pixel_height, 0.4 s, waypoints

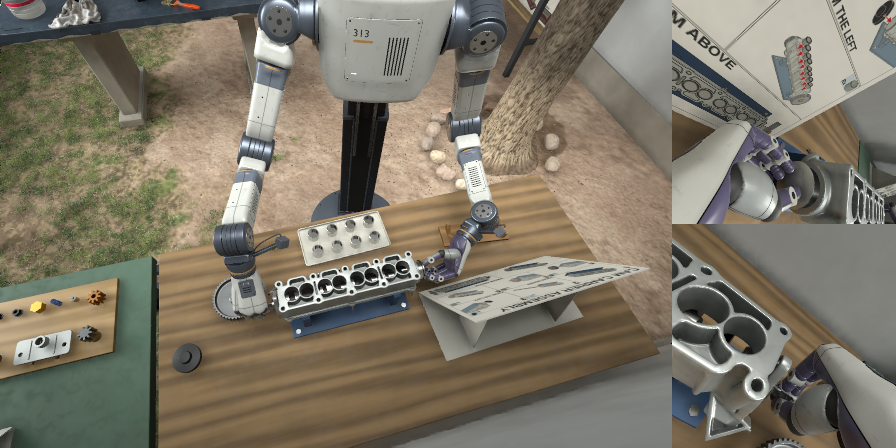R -178 863 239, 0 100 1, 24 1 -97, 0, tips 17 45 123, 22 53 126, 7 45 124, -12 47 122, -27 50 110. L 255 859 343, -97 0 -24, -19 -64 74, 14, tips 15 -32 124, 21 -61 125, 4 -61 125, -12 -61 122, -28 -63 109. Base. Camera 950, 1 87 49, 100 -1 0

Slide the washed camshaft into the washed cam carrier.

R262305093500500499500t504530483i497474488m498494495r500500500l500500500 L420268094500500500499t500500500i500500501m500500500r500500500l500500500 B500500500
